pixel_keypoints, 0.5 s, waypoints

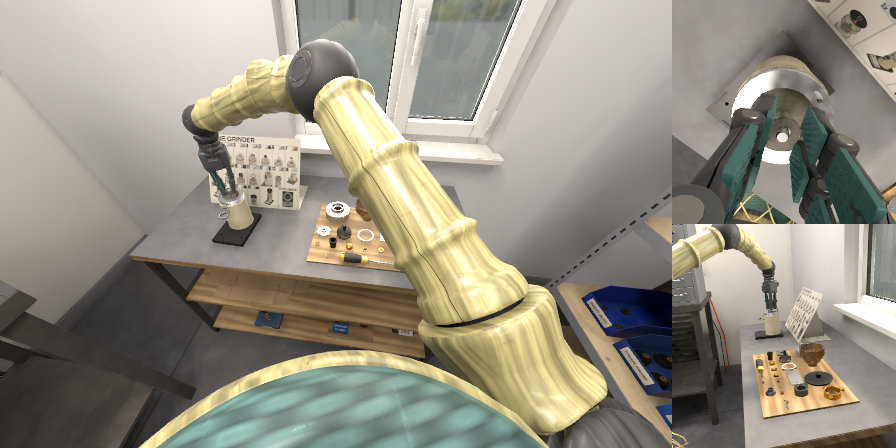R -394 -136 814, 1 71 70, 94 -24 23, 23. Camera 666, 0 -71 -70

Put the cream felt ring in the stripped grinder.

R381404515388450515398447512
